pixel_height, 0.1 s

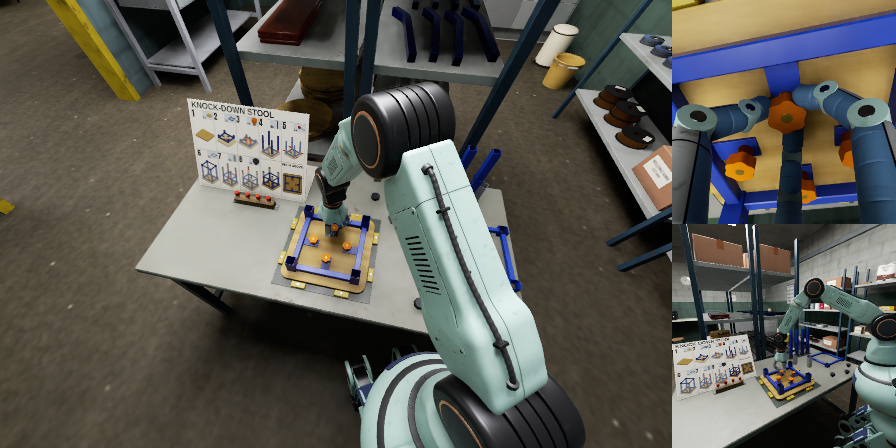R -10 733 460, -1 100 0, 60 0 -80, 22, tips 0 -18 145, 22 3 145, -8 14 144. Base. Camera 783, 0 84 55, 100 0 0

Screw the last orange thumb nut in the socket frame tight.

R332228050500500500503t502528482i452497468m518463472 B500500500
